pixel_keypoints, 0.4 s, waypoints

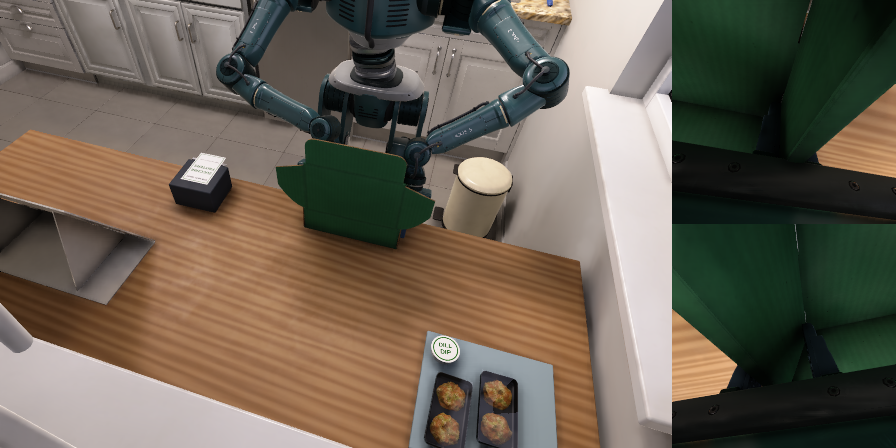R -54 -41 1078, -13 91 38, 96 21 -17, 39. L 162 20 1050, -15 91 39, 96 23 -17, 9. Base. Camera 1621, 3 -66 -75

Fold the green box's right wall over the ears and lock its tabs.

R480410504467473502482478505 L572445507565513505557510503
